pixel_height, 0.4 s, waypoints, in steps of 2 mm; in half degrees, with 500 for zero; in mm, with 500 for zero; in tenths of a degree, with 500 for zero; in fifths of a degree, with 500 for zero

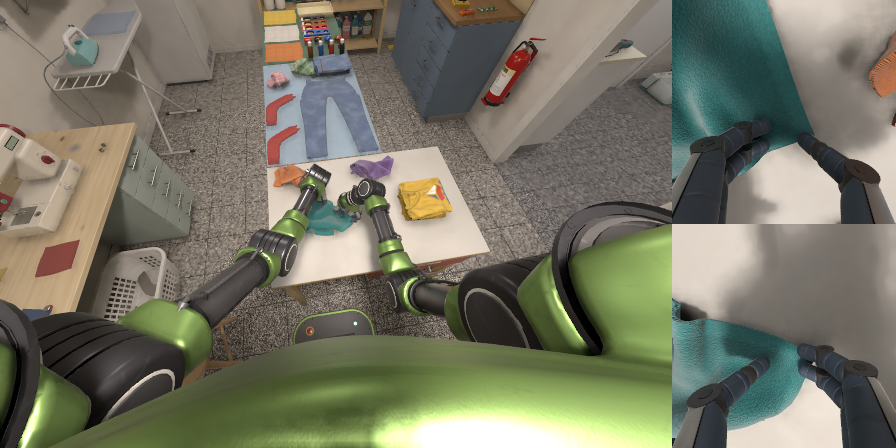R 49 854 467, -1 100 1, 97 2 -25, 30, tips 0 -24 146, 12 23 146, -12 23 146. L -67 855 574, 5 100 1, -21 0 98, 29, tips 0 24 146, 12 -23 147, -12 -23 147. Base. Head -9 63. Camera 1697, 0 89 45, 100 0 0

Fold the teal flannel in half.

R346216419500500500501t500500500i500500500m500500500 L320196418500500500501t500500500i500500500m500499500 B500500500
